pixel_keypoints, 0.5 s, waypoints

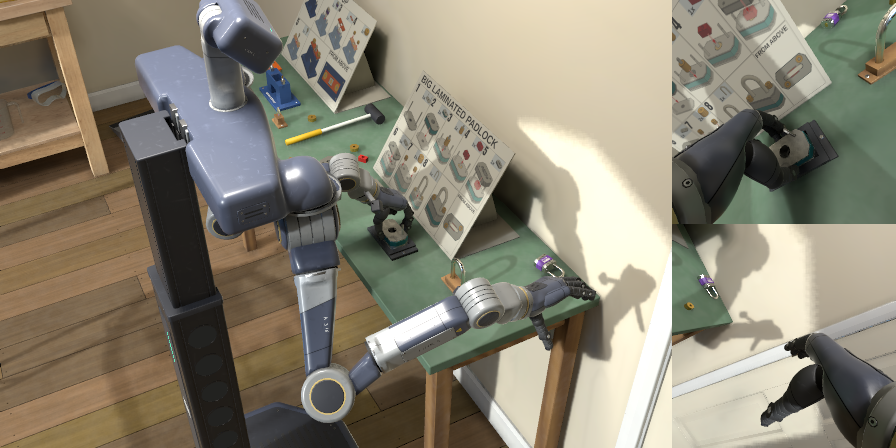R 430 179 1562, 61 64 47, 57 -77 29, 96, tips 15 -12 123, 21 106 124, 4 106 125, -13 107 122, -28 104 102. L 137 16 2011, 4 76 64, -90 31 -31, 43, tips 15 -18 124, 24 -76 125, 6 -76 125, -10 -43 56, -21 -41 51. Base. Camera 1346, -5 -76 -64

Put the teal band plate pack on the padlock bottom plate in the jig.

R693583500t500500500r500500500 L555452500541517499569502502t500510500i500491500m500491500r500503503l500500503 B500500500
